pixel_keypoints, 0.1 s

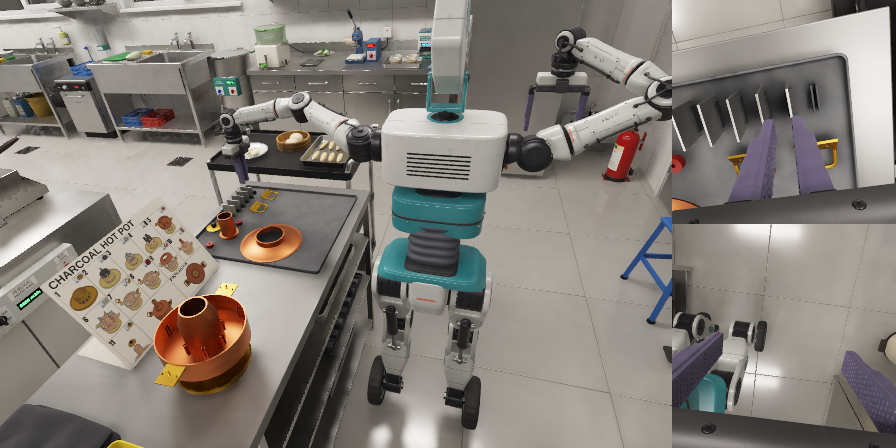R 682 -308 1278, 8 82 57, 95 12 -30, 128. L -380 -185 1657, 9 83 56, 34 -55 76, 18. Base. Camera 859, -8 -82 -57

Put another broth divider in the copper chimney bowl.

R720298500686353500737356500 L401392506410428506405434506 B500500500
